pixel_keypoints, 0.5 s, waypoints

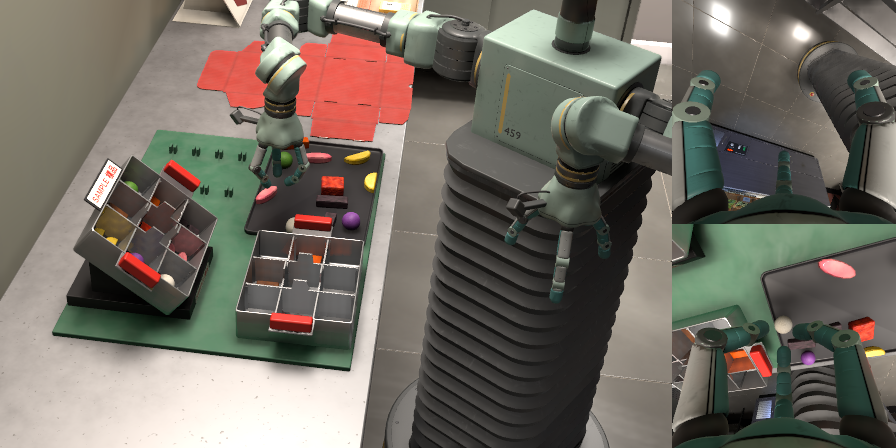R -112 -91 2009, -5 81 58, 77 -34 54, 29, tips 0 -28 145, 17 10 143, -17 10 144. L 336 55 1553, -4 80 59, -76 -41 51, 142, tips 0 82 147, 71 -41 147, -71 -41 147. Base. Camera 1259, 4 -81 -59

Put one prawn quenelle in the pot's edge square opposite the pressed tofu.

R469299575464383568471363577t500499502i507504503m493504503 L733456500 B500500500
